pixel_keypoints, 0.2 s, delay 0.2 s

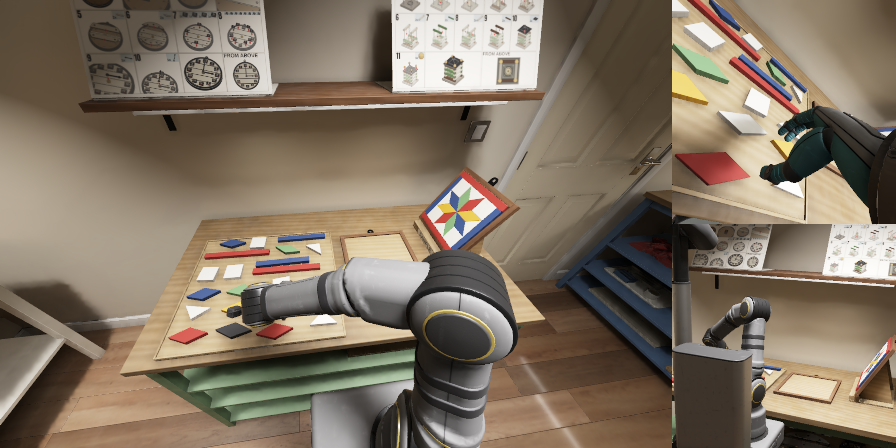R -130 219 599, 0 77 63, 15 -63 76, 48, tips 13 9 105, 20 69 105, 5 70 105. Base. Camera 645, 0 -77 -64

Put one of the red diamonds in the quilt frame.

R427606492430665488442625498t500499500i500500500m500500500 B500500500
